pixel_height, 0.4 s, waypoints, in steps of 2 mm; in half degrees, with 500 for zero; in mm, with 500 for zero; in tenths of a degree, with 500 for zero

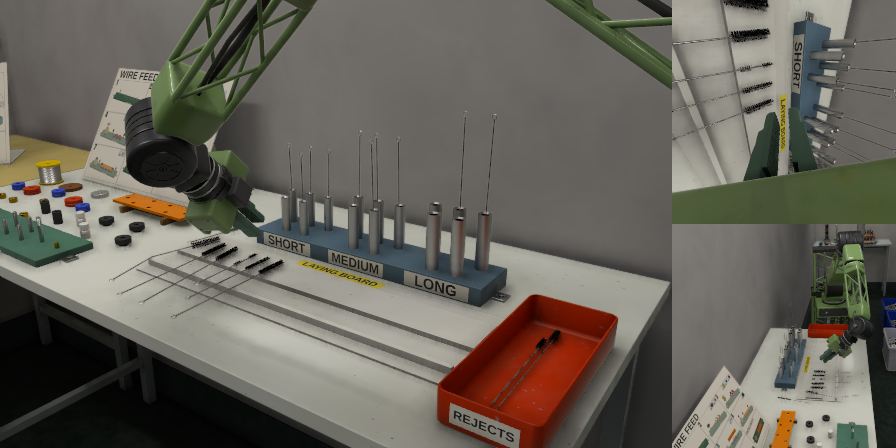R -126 339 939, 42 70 58, 20 -69 69, 14. Base. Camera 1206, 0 33 94, 100 1 0

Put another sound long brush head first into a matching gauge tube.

R242249423465442453500 B500500500
